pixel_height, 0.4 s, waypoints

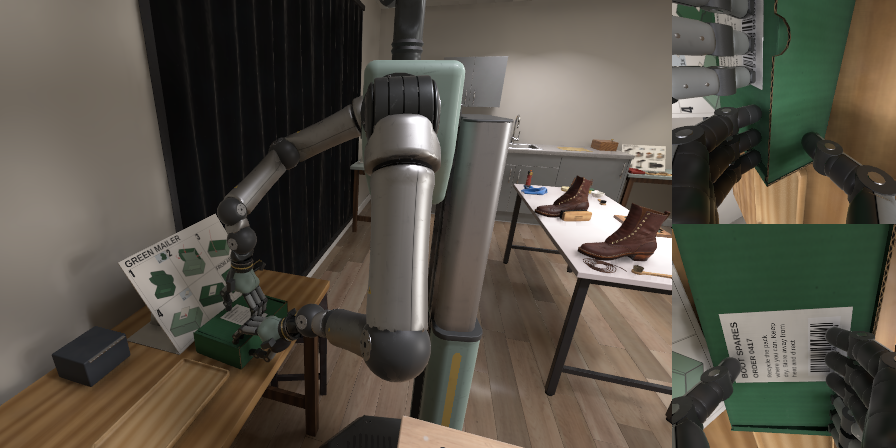R -267 598 843, -9 100 3, 92 9 -38, 75, tips 0 -48 145, 23 44 146, 0 44 147, -23 46 147. L -227 633 745, -76 57 32, 53 82 -23, 35, tips 0 25 144, 23 -28 146, 0 -28 146, -23 -28 146. Base. Camera 688, 0 36 93, 100 -1 0

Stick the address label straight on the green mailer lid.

R244312085500500501505t500501500i500506501m500504501r500501501 L248344052499500499486t500499500i500504499m500503499r500503500 B500500500
